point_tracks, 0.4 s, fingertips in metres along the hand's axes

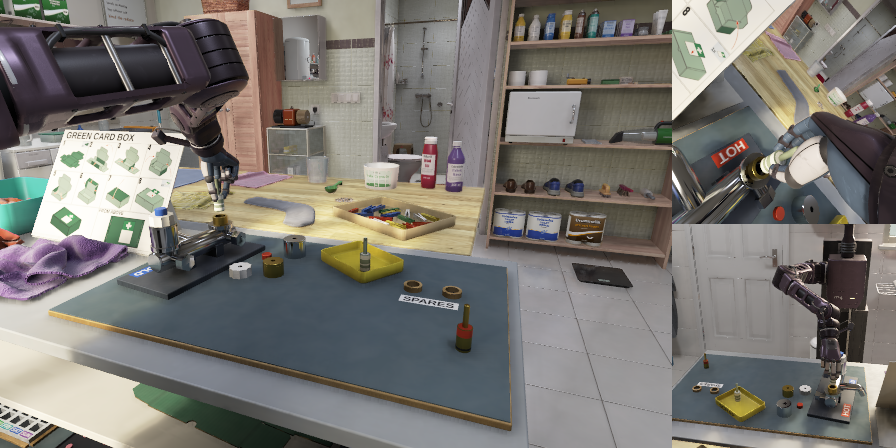R -254 -63 898, 1 96 30, 16 -29 94, 13, tips 13 25 104, 20 52 105, 5 51 105, -8 34 48, -18 33 44. Base. Camera 1155, -1 -95 -30
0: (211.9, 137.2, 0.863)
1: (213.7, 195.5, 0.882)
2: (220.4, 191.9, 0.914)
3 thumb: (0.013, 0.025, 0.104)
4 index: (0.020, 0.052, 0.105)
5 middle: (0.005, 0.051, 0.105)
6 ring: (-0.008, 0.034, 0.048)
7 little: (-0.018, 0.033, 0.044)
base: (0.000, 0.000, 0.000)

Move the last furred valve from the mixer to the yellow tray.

0: (223.6, 133.9, 0.854)
1: (226.8, 192.1, 0.881)
2: (230.8, 190.0, 0.900)
3 thumb: (0.015, 0.045, 0.097)
4 index: (0.018, 0.042, 0.102)
5 middle: (0.004, 0.042, 0.100)
7 little: (-0.018, 0.034, 0.043)
